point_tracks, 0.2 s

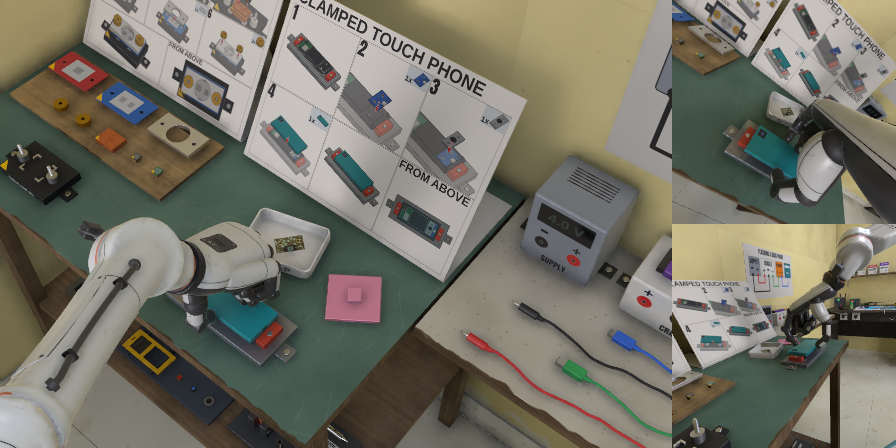R -153 109 1208, 0 62 78, 64 -60 48, 36, tips 21 27 164, 21 106 165, 9 62 105, -14 57 94, -31 56 85. Camera 1050, 0 -62 -78
0: (219.1, 249.0, 1.114)
1: (214.1, 312.0, 1.194)
2: (241.3, 286.7, 1.221)
3: (0.021, 0.027, 0.164)
4: (0.021, 0.106, 0.165)
5: (0.009, 0.062, 0.105)
6: (-0.014, 0.057, 0.094)
7: (-0.031, 0.056, 0.085)

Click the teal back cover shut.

0: (219.1, 249.1, 1.114)
1: (214.5, 311.6, 1.195)
2: (240.8, 287.3, 1.221)
3: (0.022, 0.029, 0.159)
4: (0.022, 0.104, 0.161)
6: (-0.014, 0.057, 0.093)
7: (-0.030, 0.056, 0.085)
